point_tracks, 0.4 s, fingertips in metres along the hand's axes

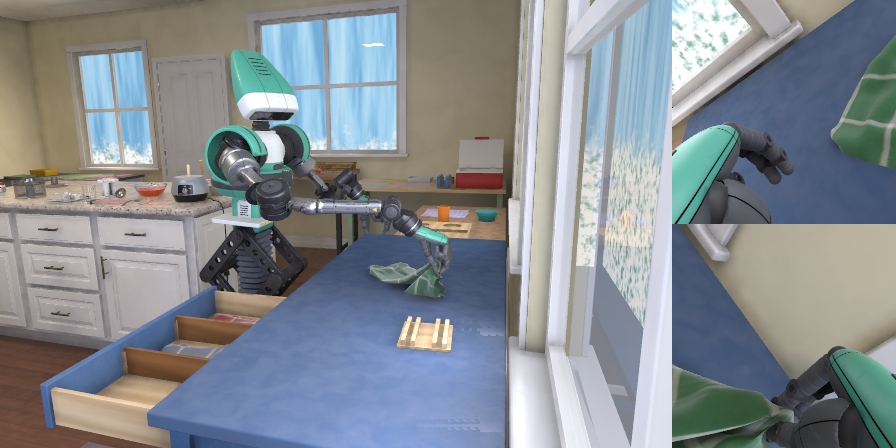R 285 123 1382, 18 97 16, 98 -20 7, 0, tips 15 40 126, 25 50 126, 7 52 127, -10 43 56, -22 42 51. L 144 26 1814, 7 98 20, -99 4 15, 48, tips 15 -15 125, 23 -78 125, 6 -78 125, -10 -41 66, -22 -39 60. Base. Camera 1329, -3 -98 -20
0: (431.1, 225.4, 1.362)
1: (434.2, 268.1, 1.381)
2: (441.2, 266.6, 1.382)
3 thumb: (0.015, 0.040, 0.126)
4 index: (0.025, 0.050, 0.126)
5 middle: (0.007, 0.052, 0.127)
6 ring: (-0.010, 0.043, 0.056)
7 little: (-0.022, 0.042, 0.051)
10: (372.7, 197.6, 1.790)
11: (365.1, 230.5, 1.819)
12: (383.8, 229.8, 1.809)
13 thumb: (0.015, -0.015, 0.125)
14 index: (0.023, -0.078, 0.125)
15 middle: (0.006, -0.078, 0.125)
16 ring: (-0.010, -0.041, 0.066)
17 little: (-0.022, -0.039, 0.060)
base: (0.000, 0.000, 0.000)

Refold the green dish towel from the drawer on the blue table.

0: (431.1, 225.4, 1.362)
1: (434.2, 268.0, 1.381)
2: (441.2, 266.6, 1.382)
3 thumb: (0.020, 0.080, 0.105)
4 index: (0.018, 0.033, 0.117)
5 middle: (0.004, 0.032, 0.114)
7 little: (-0.021, 0.042, 0.051)
10: (367.8, 203.4, 1.731)
11: (364.2, 237.6, 1.758)
12: (379.5, 235.7, 1.756)
13 thumb: (0.015, -0.021, 0.124)
14 index: (0.023, -0.074, 0.125)
15 middle: (0.006, -0.072, 0.125)
17 little: (-0.021, -0.039, 0.059)
